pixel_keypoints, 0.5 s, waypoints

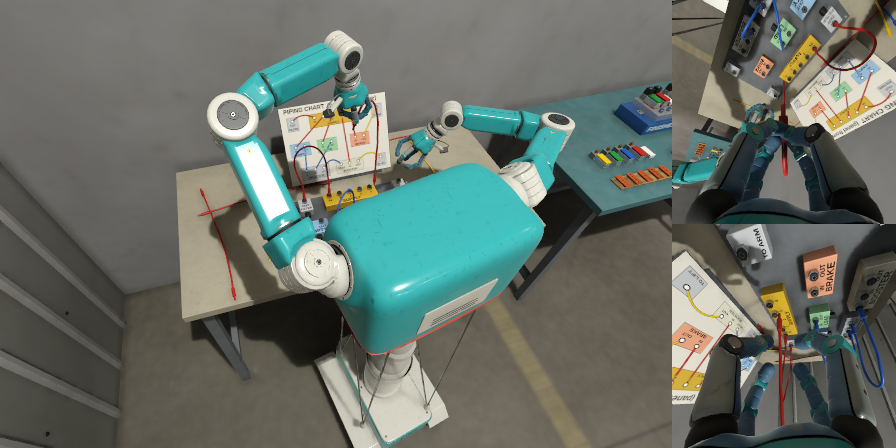R 228 -220 1267, -57 52 64, -57 32 -76, 35, tips 0 -24 123, 24 0 122, 0 24 122, -24 0 122. L 51 -287 997, 17 40 90, -97 21 10, 1, tips 0 2 120, 6 0 122, 0 -12 121, -12 0 121. Base. Camera 1075, 1 -62 -79

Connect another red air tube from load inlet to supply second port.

R570394556550423549545428556t500501501i500500501m500499501r501500501 L512291500515340500520338501t500485489i473500478m500523484r522500484 B500500500
